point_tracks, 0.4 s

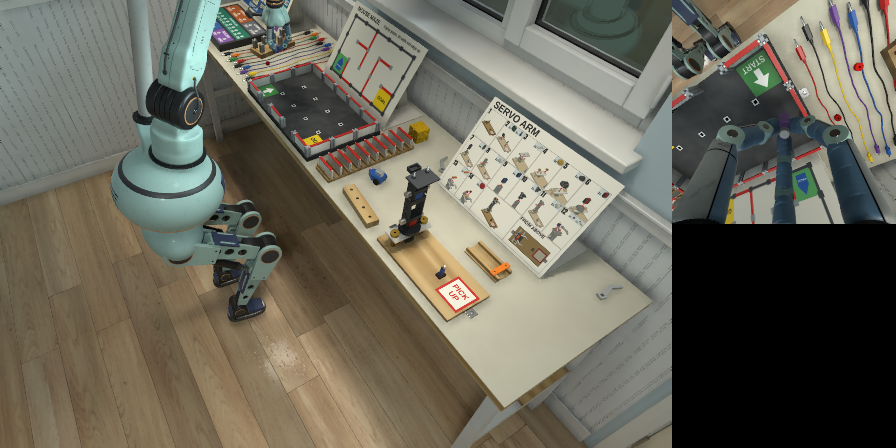R -212 -638 1648, -5 65 76, 49 -65 58, 10, tips 0 -13 146, 13 6 146, -10 6 146. Base. Camera 1734, 2 -66 -75
0: (274.2, 12.5, 1.557)
1: (273.7, 47.5, 1.640)
2: (278.4, 44.0, 1.657)
3: (0.000, -0.013, 0.146)
4: (0.013, 0.006, 0.146)
5: (-0.010, 0.006, 0.146)
base: (0.000, 0.000, 0.000)

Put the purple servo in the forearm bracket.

0: (274.3, 12.5, 1.557)
1: (274.5, 46.9, 1.642)
2: (277.7, 44.6, 1.654)
3: (0.000, -0.003, 0.141)
4: (0.002, -0.002, 0.139)
5: (-0.001, 0.001, 0.140)
base: (0.003, -0.018, 0.000)
